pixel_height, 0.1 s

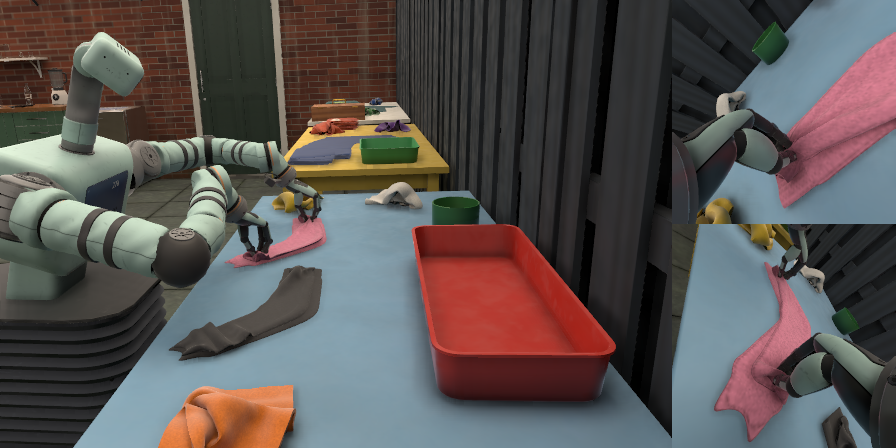R -200 408 1156, 0 100 0, 75 0 66, 0, tips 11 36 103, 14 48 105, 3 46 104. L -94 409 1430, 0 100 0, -99 0 -12, 0, tips 13 -35 103, 16 -48 105, 3 -47 104. Base. Camera 425, -1 29 96, 100 4 0

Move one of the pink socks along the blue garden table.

R254253016t503505498i503494498m501501500 L307218016500500500499t501494497i501507498m501499499 B500500500
